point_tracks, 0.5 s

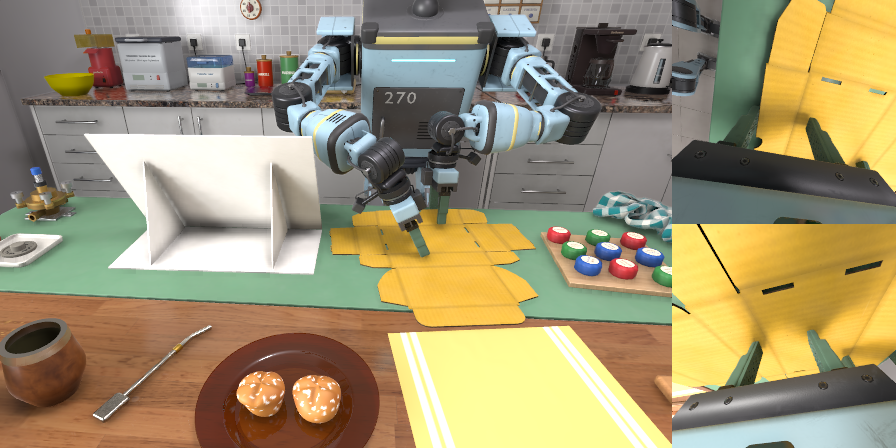R 181 40 875, 44 79 41, -5 -44 90, 64. L 251 -26 992, 0 92 38, 4 38 -92, 65. Base. Camera 442, 0 -90 -44
0: (397.2, 196.1, 0.825)
1: (422.9, 250.8, 0.837)
2: (413.7, 232.4, 0.913)
10: (441.0, 165.0, 0.946)
11: (441.1, 218.9, 0.953)
12: (431.6, 206.5, 1.032)
base: (0.000, 0.000, 0.000)

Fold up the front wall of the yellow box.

0: (396.9, 203.3, 0.837)
1: (421.6, 257.5, 0.850)
2: (412.5, 238.7, 0.925)
10: (448.9, 158.2, 0.894)
11: (449.3, 215.2, 0.899)
12: (438.4, 203.2, 0.977)
